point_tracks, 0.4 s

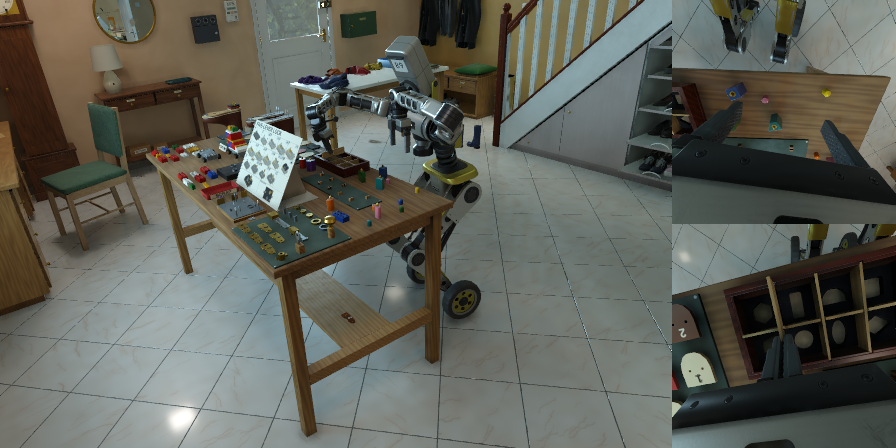R -31 -347 2331, 34 76 55, 54 32 -78, 3. L 262 -320 2004, 8 89 45, 37 39 -84, 110. Base. Camera 1609, -8 -89 -45
0: (319.7, 128.2, 2.264)
1: (327.3, 149.6, 2.339)
2: (329.8, 150.6, 2.322)
10: (398.2, 116.1, 1.950)
11: (406.8, 149.2, 1.949)
12: (391.5, 141.0, 2.058)
base: (0.000, 0.000, 0.000)

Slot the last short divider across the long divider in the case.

0: (320.0, 128.9, 2.264)
1: (327.7, 150.3, 2.339)
2: (329.9, 151.2, 2.324)
10: (398.2, 116.0, 1.950)
11: (406.8, 149.1, 1.949)
12: (391.4, 141.0, 2.059)
